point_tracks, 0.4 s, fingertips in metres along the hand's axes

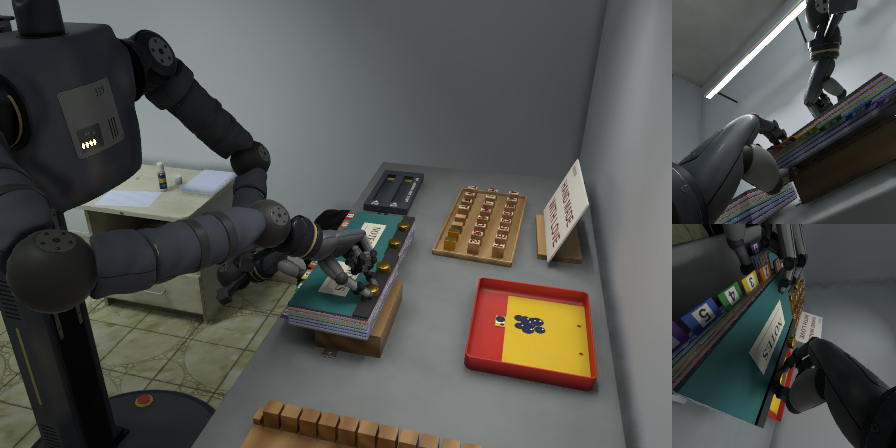R 55 109 1004, 66 75 7, 39 -43 81, 7, tips 14 33 123, 16 66 124, 7 45 62, -10 43 56, -22 42 50. L -16 78 1146, 94 29 -19, -17 85 49, 35, tips 15 -23 124, 23 -73 125, 5 -72 124, -11 -43 56, -22 -42 51. Base. Camera 1433, -2 -89 -45
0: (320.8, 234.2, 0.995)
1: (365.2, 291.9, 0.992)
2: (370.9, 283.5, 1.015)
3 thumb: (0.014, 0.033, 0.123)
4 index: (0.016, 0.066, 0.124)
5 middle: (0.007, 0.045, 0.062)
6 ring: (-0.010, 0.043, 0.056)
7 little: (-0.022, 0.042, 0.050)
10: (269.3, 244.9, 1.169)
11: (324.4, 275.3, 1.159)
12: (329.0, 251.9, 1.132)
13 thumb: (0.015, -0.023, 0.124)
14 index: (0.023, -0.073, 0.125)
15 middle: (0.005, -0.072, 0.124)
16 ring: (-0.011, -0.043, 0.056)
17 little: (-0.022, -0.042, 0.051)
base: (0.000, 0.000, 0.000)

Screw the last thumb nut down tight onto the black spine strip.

0: (321.3, 232.9, 0.998)
1: (365.0, 290.7, 0.994)
2: (369.8, 284.7, 1.010)
3 thumb: (0.024, 0.075, 0.097)
4 index: (0.026, 0.018, 0.094)
6 ring: (-0.011, 0.043, 0.056)
7 little: (-0.021, 0.041, 0.050)
10: (269.7, 244.5, 1.168)
11: (325.3, 272.2, 1.155)
12: (328.8, 255.3, 1.136)
13 thumb: (0.022, -0.073, 0.097)
14 index: (0.021, -0.048, 0.117)
15 middle: (0.005, -0.049, 0.114)
17 little: (-0.021, -0.041, 0.051)
